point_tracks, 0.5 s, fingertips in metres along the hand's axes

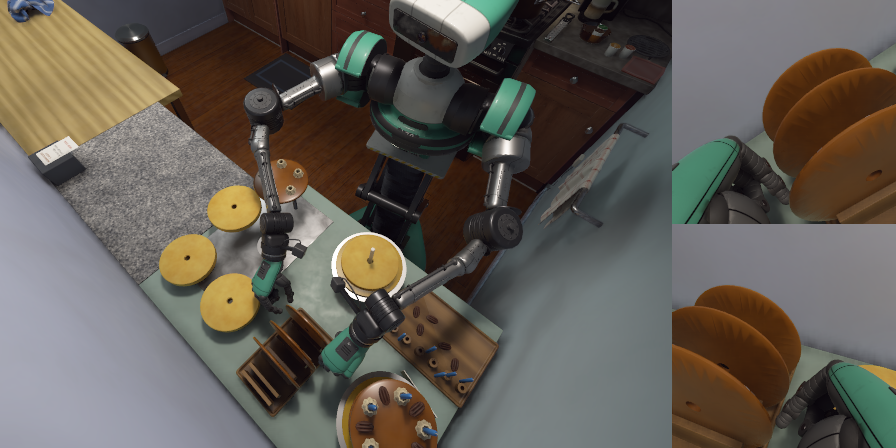R -134 208 796, 34 71 61, -68 64 -36, 11, tips 15 28 125, 15 65 126, 6 44 75, -10 41 66, -22 39 59. L -8 303 726, -10 42 90, 68 -64 37, 11, tips 15 -28 124, 15 -65 126, 7 -43 74, -10 -40 66, -22 -39 60. Base. Camera 887, 1 -50 -87
0: (260.3, 274.9, 0.723)
1: (287.4, 298.9, 0.802)
2: (278.6, 307.7, 0.791)
3 thumb: (0.015, 0.028, 0.125)
4 index: (0.015, 0.065, 0.126)
5 middle: (0.006, 0.044, 0.075)
6 ring: (-0.010, 0.041, 0.066)
7 little: (-0.022, 0.039, 0.059)
10: (336.6, 348.8, 0.617)
11: (335.9, 346.3, 0.731)
12: (327.0, 356.6, 0.720)
13 thumb: (0.015, -0.028, 0.124)
14 index: (0.015, -0.065, 0.126)
15 middle: (0.007, -0.043, 0.074)
16 ring: (-0.010, -0.040, 0.066)
17 little: (-0.022, -0.039, 0.060)
base: (0.000, 0.000, 0.000)

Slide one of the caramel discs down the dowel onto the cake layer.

0: (265.3, 280.1, 0.719)
1: (290.5, 305.3, 0.796)
2: (284.8, 311.0, 0.789)
3 thumb: (0.015, 0.038, 0.125)
4 index: (0.017, 0.052, 0.126)
7 little: (-0.021, 0.039, 0.059)
10: (330.5, 343.3, 0.627)
11: (329.2, 343.4, 0.739)
12: (323.4, 349.9, 0.732)
13 thumb: (0.015, -0.037, 0.124)
14 index: (0.017, -0.052, 0.126)
15 middle: (0.006, -0.044, 0.074)
16 ring: (-0.010, -0.040, 0.067)
17 little: (-0.021, -0.039, 0.059)
